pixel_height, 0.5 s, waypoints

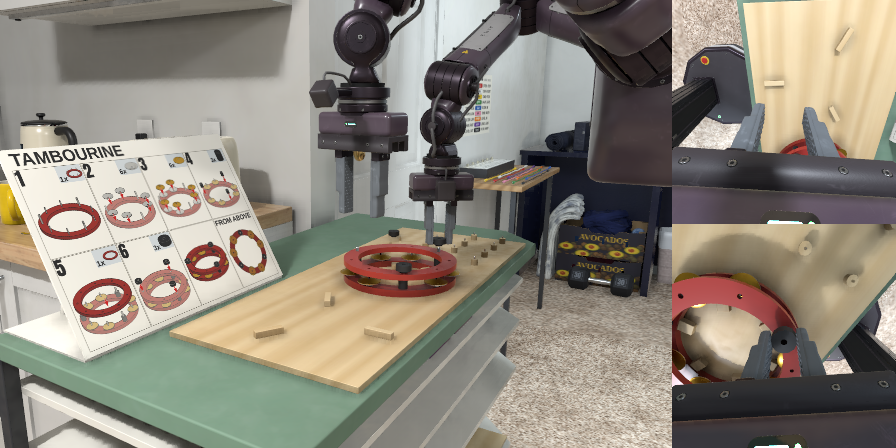R 194 257 1039, 0 100 -1, 100 0 6, 25. L 33 138 735, 0 100 0, -78 0 62, 40. Base. Camera 334, 0 22 98, 100 0 0

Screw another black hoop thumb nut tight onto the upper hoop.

R438242066500500500492 L360205195500500500500 B500500500
